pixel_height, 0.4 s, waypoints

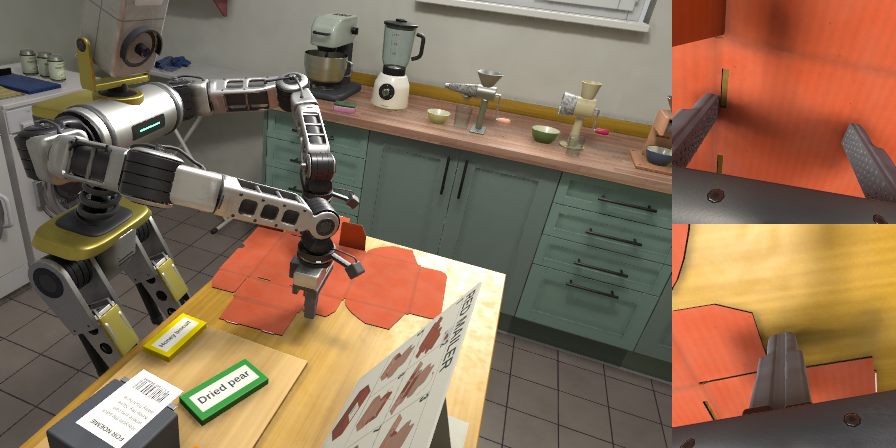R 12 628 810, 0 100 0, -28 0 -96, 0. L 7 633 1077, 0 100 0, -31 0 -95, 100. Base. Camera 648, 5 47 88, 99 -10 0

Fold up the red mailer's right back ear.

R311312009500500500500 L312249001500500501501 B500500500
